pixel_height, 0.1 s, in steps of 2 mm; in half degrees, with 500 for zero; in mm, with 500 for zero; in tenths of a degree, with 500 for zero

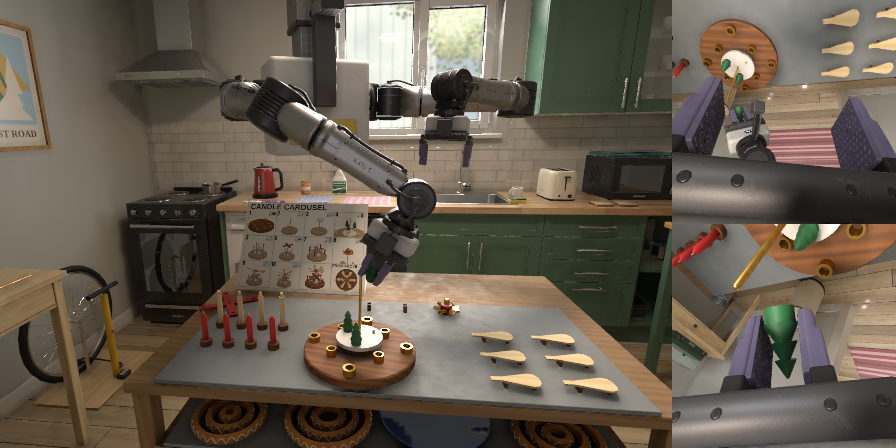R 68 278 733, -47 88 2, 81 44 -39, 24. L 260 73 946, -7 99 -8, 90 3 -43, 90. Base. Camera 1360, 0 23 97, 100 1 0

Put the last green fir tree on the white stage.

R381269545474527510491 L443160644
